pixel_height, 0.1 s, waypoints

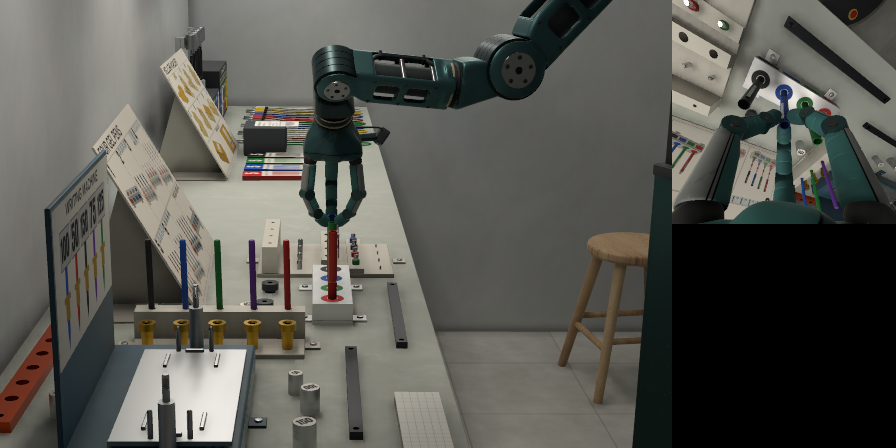R -3 429 1694, 0 100 0, 3 0 -100, 8, tips 0 -12 152, 11 7 152, -10 6 152. Base. Camera 564, 0 25 97, 100 -1 0

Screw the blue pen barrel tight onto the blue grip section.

R331215136500560500492t500500499i500500499m501499499 B500500500
